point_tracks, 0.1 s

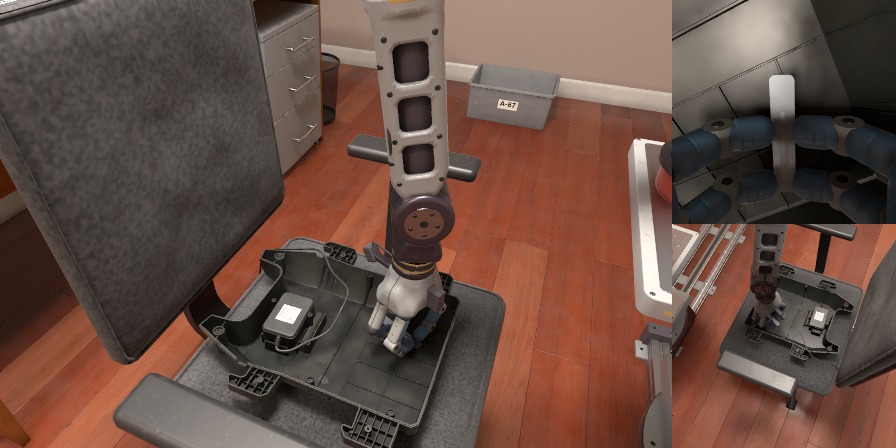R 106 174 754, 1 79 62, 74 -42 53, 8, tips 19 -12 130, 18 12 130, -18 12 131, -18 -12 131. Base. Camera 1085, -1 -79 -61
0: (410.1, 280.1, 0.680)
1: (397.0, 340.4, 0.746)
2: (409.3, 330.5, 0.761)
3: (0.019, -0.012, 0.130)
4: (0.018, 0.012, 0.130)
5: (-0.018, 0.012, 0.131)
6: (-0.018, -0.012, 0.131)
base: (0.000, 0.000, 0.000)

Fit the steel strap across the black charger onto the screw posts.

0: (403.4, 265.5, 0.665)
1: (393.1, 327.0, 0.733)
2: (401.7, 319.9, 0.744)
3: (0.019, -0.010, 0.129)
4: (0.018, 0.008, 0.128)
5: (-0.018, 0.007, 0.127)
6: (-0.018, -0.007, 0.128)
